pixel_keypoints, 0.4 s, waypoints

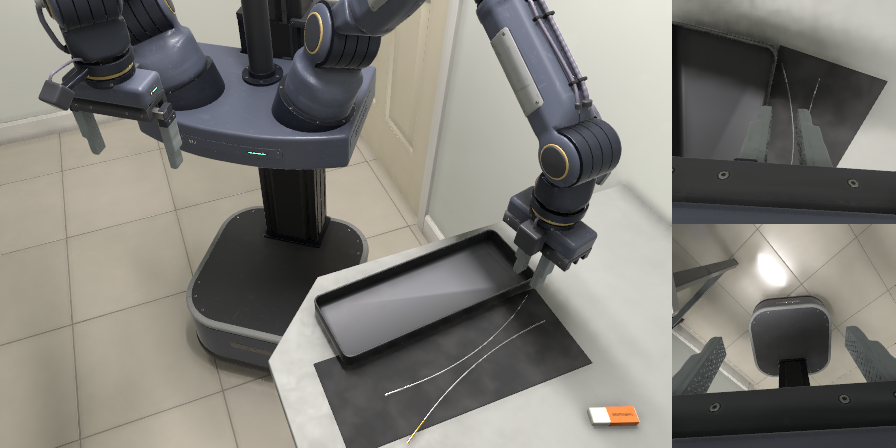R -278 -102 773, 0 69 73, -97 -18 18, 110. L 282 69 812, 0 68 73, 55 61 -57, 22. Camera 731, 0 -69 -73

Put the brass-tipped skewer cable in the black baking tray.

L727549529712642524694612526
